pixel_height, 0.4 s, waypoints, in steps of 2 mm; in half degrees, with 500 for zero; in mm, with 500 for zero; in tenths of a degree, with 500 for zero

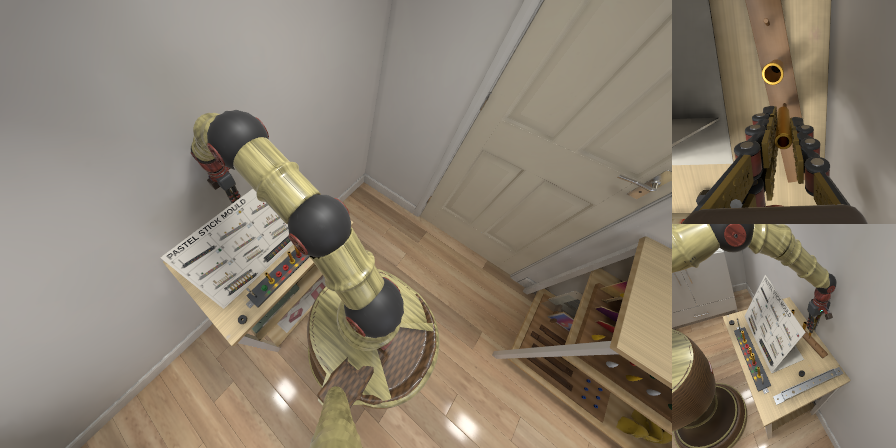R -424 844 607, 1 100 0, -75 1 66, 13. Base. Camera 1755, 0 86 50, 100 -1 0

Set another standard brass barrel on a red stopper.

R264179487500497500487 B500500500
